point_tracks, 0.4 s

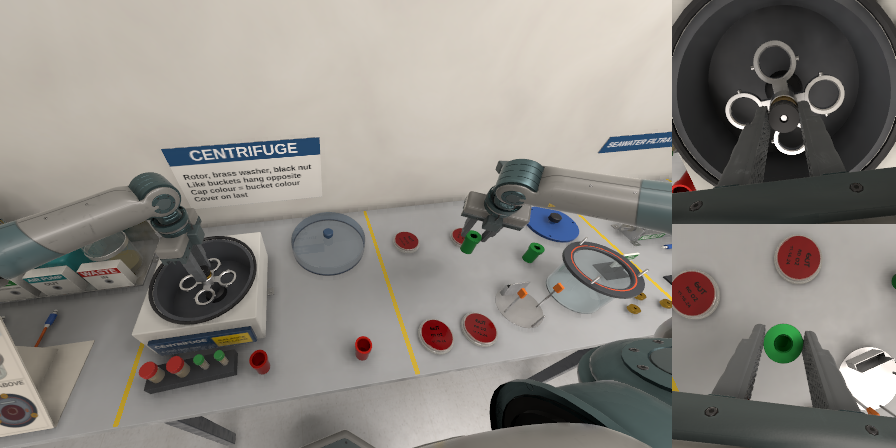R 383 28 753, 13 41 90, 92 28 -26, 41. L -349 122 713, 0 69 72, -8 -72 69, 31. Base. Head -18 46. Camera 746, 0 -69 -72
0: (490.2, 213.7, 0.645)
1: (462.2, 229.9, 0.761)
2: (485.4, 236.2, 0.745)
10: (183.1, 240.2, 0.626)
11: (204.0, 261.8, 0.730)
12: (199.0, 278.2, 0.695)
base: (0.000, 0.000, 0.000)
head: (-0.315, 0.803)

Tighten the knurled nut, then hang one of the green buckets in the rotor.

0: (490.4, 213.7, 0.645)
1: (464.1, 230.3, 0.760)
2: (483.6, 235.6, 0.746)
10: (182.7, 240.3, 0.626)
11: (205.5, 268.2, 0.716)
12: (197.1, 271.8, 0.709)
